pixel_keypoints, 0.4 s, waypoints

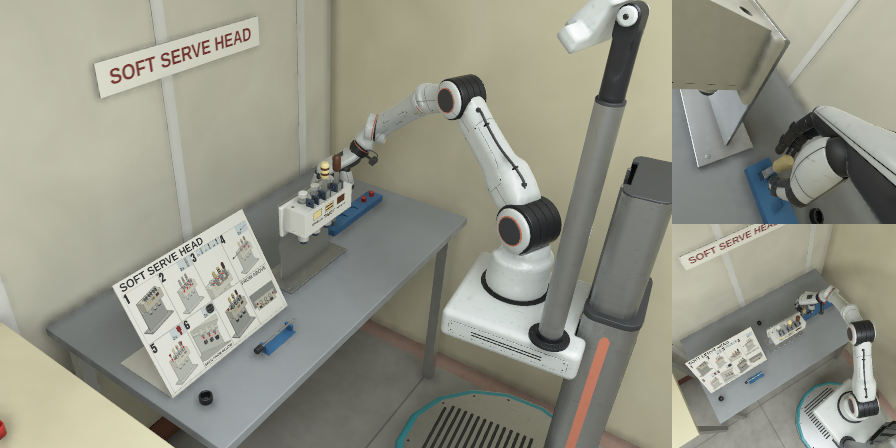R -11 -66 2029, -2 84 54, -100 -1 -1, 40, tips 21 35 177, 34 97 178, 8 97 178, -14 57 94, -31 56 85. Base. Camera 1128, 1 -85 -53

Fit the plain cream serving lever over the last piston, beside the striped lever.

R496420500501468500491468500t500515500i500487500m500487500r500500500l501500499 B500500500
